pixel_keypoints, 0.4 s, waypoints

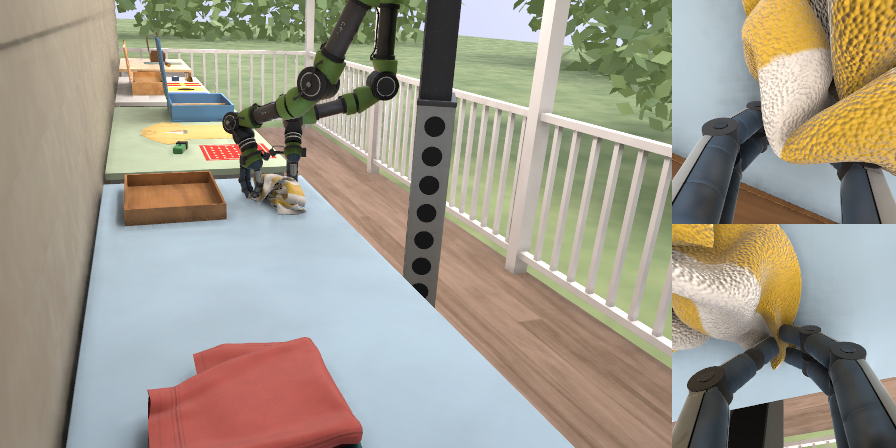R -155 -141 2089, -4 94 34, -13 -34 93, 0, tips 0 -12 145, 12 4 146, -12 5 146. L -285 -105 1972, -5 94 34, 73 26 -63, 2, tips 0 15 146, 12 -5 147, -12 -4 147. Base. Camera 598, 4 -94 -34

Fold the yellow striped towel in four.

R456391500t500533478i500475484m500473484 L416402500417454502415453498t500465478i500527483m500527482 B500500500
